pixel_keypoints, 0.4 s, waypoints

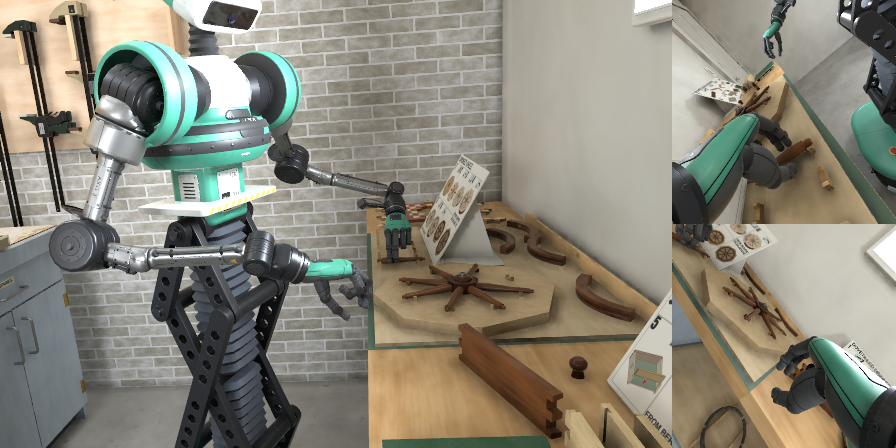R 34 162 1029, 47 85 23, 81 -52 28, 26, tips 15 26 124, 24 67 125, 6 67 125, -10 40 66, -21 39 60. L 166 99 1539, 5 100 -4, 9 3 100, 25, tips 15 -27 124, 24 -67 126, 7 -67 125, -10 -40 66, -21 -39 59. Base. Camera 1344, -7 -97 -23

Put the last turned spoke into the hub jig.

R487546500508632501525614499t500500500i500500500m500500500r500500499l501500500 L554488500556549497556550503t500496500i500505500m500505500r500499499l500500499 B500500500
